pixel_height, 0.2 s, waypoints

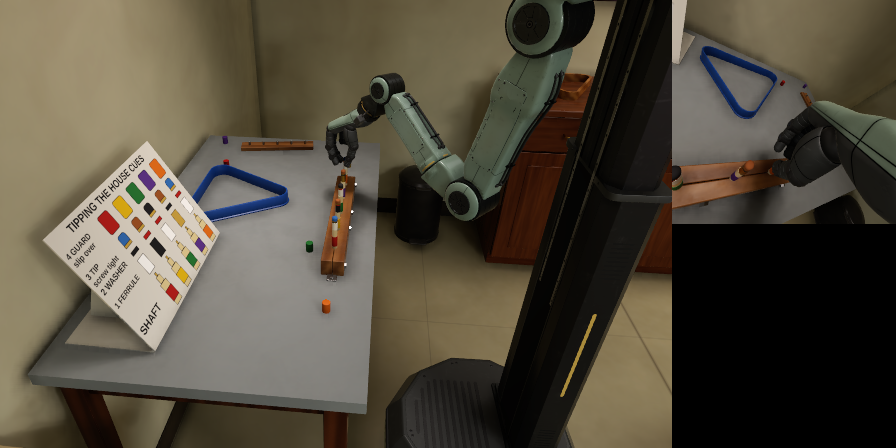R 23 629 1276, 0 100 0, -77 0 64, 13, tips 19 40 149, 31 72 150, 8 72 150, -13 49 79. Base. Camera 767, 0 55 83, 100 -1 0

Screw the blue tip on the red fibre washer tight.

R343156139499500500500t502501500i500501500m500500500r500500500 B500500501
